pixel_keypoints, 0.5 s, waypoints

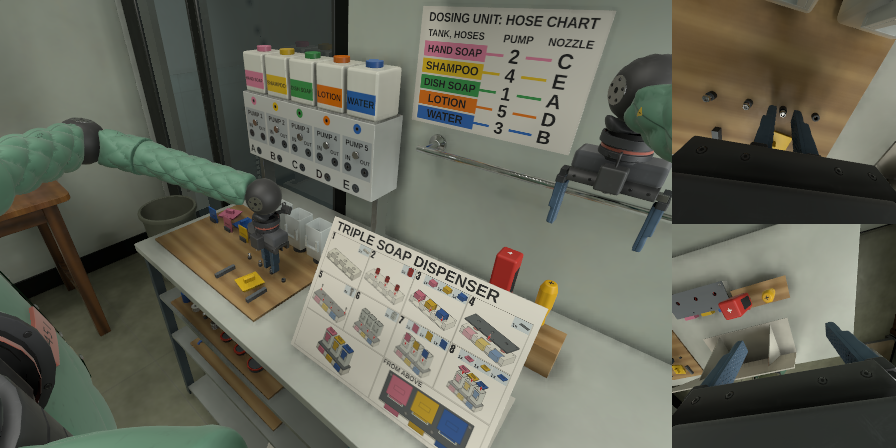R 406 6 603, 0 86 52, 73 35 -59, 110. L -175 112 1035, 0 85 52, 73 35 -59, 22. Base. Camera 669, 0 -85 -52

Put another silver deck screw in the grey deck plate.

R784396499 L431505501437563507432558495 B500500500
